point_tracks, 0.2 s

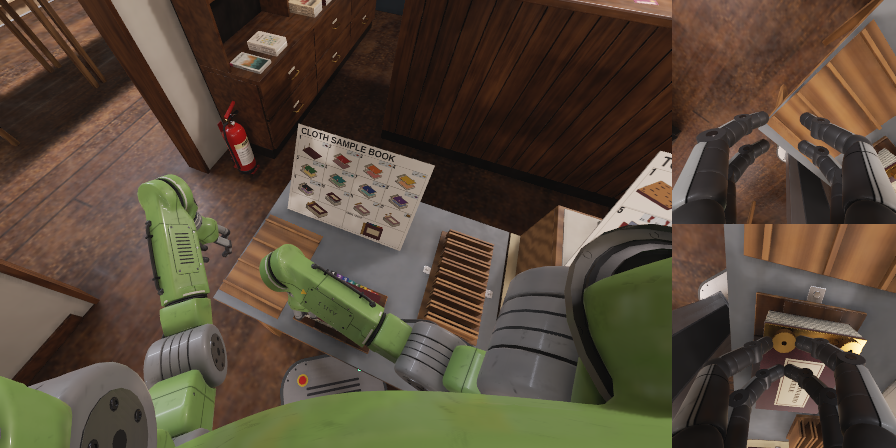R -59 217 763, 17 52 84, 21 -85 49, 22, tips 19 -18 146, 18 19 146, -18 6 146, -18 -6 146. L -335 73 770, -1 49 87, 95 -27 16, 34, tips 18 25 147, 18 -25 147, -18 -25 147, -18 25 146. Base. Head -10 60. Camera 1651, 0 -50 -87
0: (301.5, 288.5, 0.663)
1: (311.6, 310.5, 0.753)
2: (315.3, 295.4, 0.774)
3: (0.019, -0.018, 0.146)
4: (0.018, 0.019, 0.146)
5: (-0.018, 0.006, 0.146)
6: (-0.018, -0.006, 0.146)
10: (194.3, 228.7, 0.665)
11: (223.0, 246.7, 0.774)
12: (203.1, 252.4, 0.765)
13: (0.018, 0.025, 0.147)
14: (0.018, -0.025, 0.147)
15: (-0.018, -0.025, 0.147)
16: (-0.018, 0.025, 0.146)
base: (0.000, 0.000, 0.000)
head: (-0.175, 1.046)

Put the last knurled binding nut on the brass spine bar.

0: (301.8, 288.8, 0.664)
1: (312.4, 307.9, 0.758)
2: (314.8, 298.3, 0.771)
3: (0.019, -0.014, 0.144)
4: (0.017, 0.014, 0.145)
5: (-0.018, 0.001, 0.143)
6: (-0.018, -0.001, 0.144)
10: (194.3, 228.7, 0.665)
11: (223.1, 246.7, 0.774)
12: (203.0, 252.4, 0.765)
16: (-0.018, 0.025, 0.147)
